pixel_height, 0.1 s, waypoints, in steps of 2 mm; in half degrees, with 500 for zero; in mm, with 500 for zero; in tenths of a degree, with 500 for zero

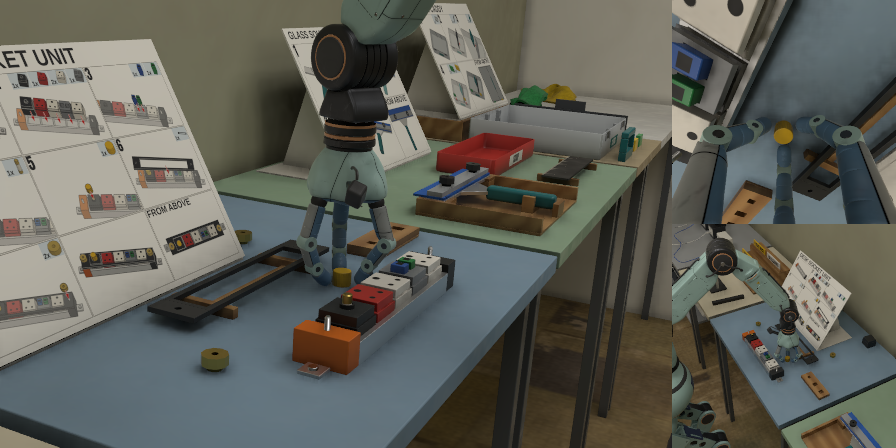R 26 327 988, 0 100 0, -91 0 42, 33, tips 0 -25 147, 21 12 147, -21 12 146. Base. Camera 1145, 2 26 96, 100 -6 0

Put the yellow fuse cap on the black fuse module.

R341269409500501500490t500505500i495498500m503498500 B500501500
